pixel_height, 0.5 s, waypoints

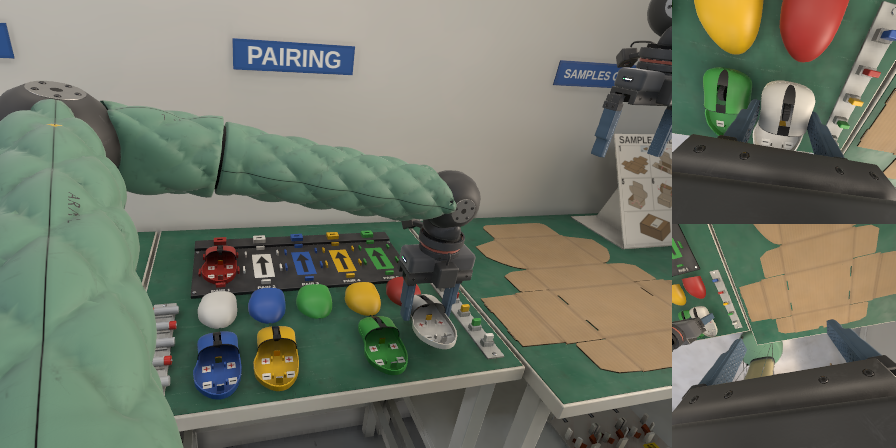R 494 162 677, 0 100 0, 96 0 27, 110. L 190 446 587, 0 100 0, 98 0 21, 63. Base. Camera 494, 3 45 89, 100 -8 0

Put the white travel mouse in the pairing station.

R628147332 L335263069497500506493 B500500500
